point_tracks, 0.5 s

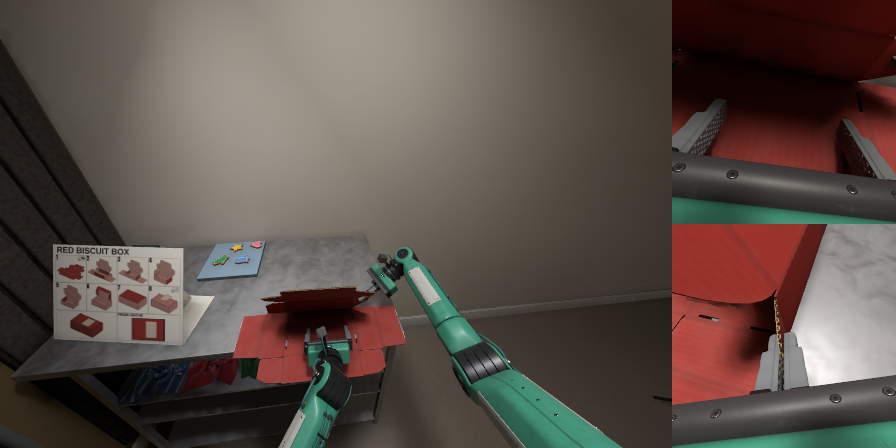R 89 259 792, -77 64 0, -46 -56 68, 2. L -28 344 715, -8 -11 99, 100 -4 7, 108. Base. Camera 1545, 0 -85 -52
0: (386.4, 274.8, 0.792)
1: (362.0, 298.9, 0.785)
2: (358.6, 293.9, 0.800)
10: (328.1, 357.3, 0.596)
11: (346.3, 329.2, 0.720)
12: (306.1, 332.4, 0.711)
base: (0.000, 0.000, 0.000)

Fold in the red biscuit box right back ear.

0: (386.7, 278.2, 0.763)
1: (362.0, 302.2, 0.777)
2: (358.6, 297.3, 0.786)
10: (327.5, 359.4, 0.607)
11: (345.3, 333.3, 0.731)
12: (305.8, 336.4, 0.721)
